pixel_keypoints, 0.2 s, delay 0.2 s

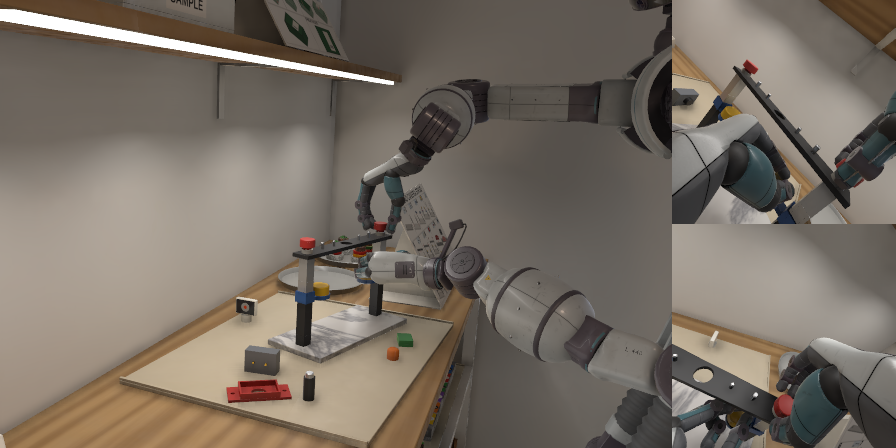R 100 -2 1446, -4 98 19, -73 -16 66, 39, tips 21 28 153, 34 87 155, 9 88 154. L 76 92 1423, -36 7 93, 93 -1 36, 0, tips 21 -46 153, 24 -71 155, 8 -54 93. Base. Camera 1327, 5 -98 -19

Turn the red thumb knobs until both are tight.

R547416500555496514532494487t500504500i500497500m500497500 L556559500537560500528560500t500501500i501500500m500500500 B500500500
